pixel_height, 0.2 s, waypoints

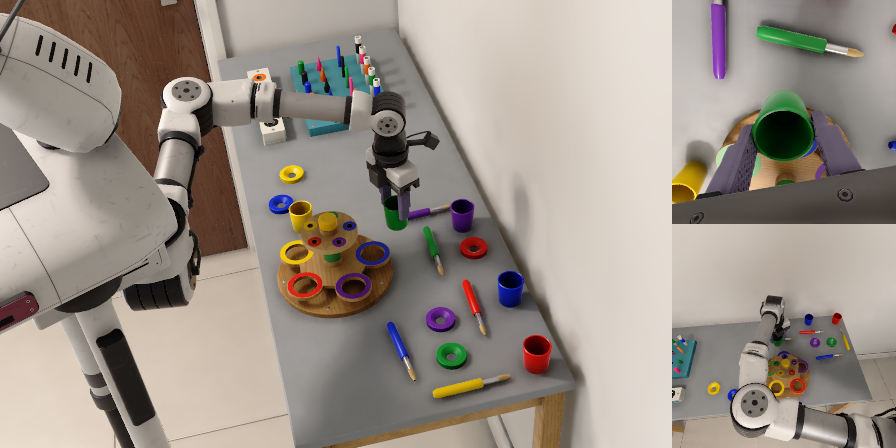R 3 1204 1375, 1 100 0, 55 0 -83, 49. Base. Camera 1334, -6 67 74, 100 10 0

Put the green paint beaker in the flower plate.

R372200125500467500491 B500500500
